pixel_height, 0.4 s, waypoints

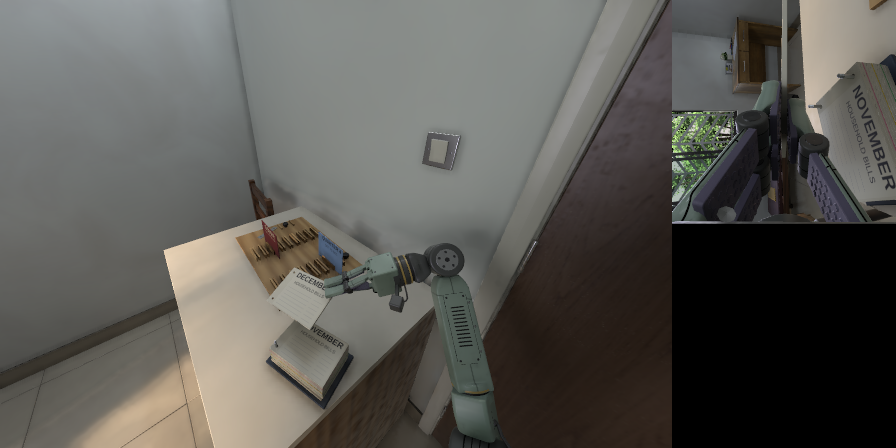R -7 381 365, -95 31 -4, 30 94 18, 3. Base. Camera 552, 0 50 86, 100 0 0

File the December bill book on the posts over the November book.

R341324119475494521497
